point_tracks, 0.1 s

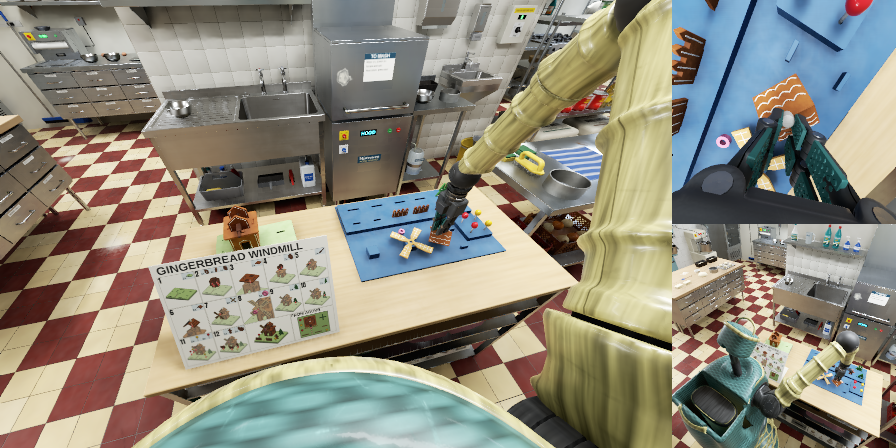R 385 12 881, 0 70 71, 43 64 -63, 15. Base. Head -8 45. Camera 1565, 0 -70 -71
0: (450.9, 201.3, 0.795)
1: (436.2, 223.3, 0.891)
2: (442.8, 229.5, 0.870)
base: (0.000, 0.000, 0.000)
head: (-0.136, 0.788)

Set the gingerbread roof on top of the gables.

0: (449.3, 200.0, 0.792)
1: (435.3, 222.8, 0.886)
2: (440.8, 227.7, 0.868)
head: (-0.138, 0.788)
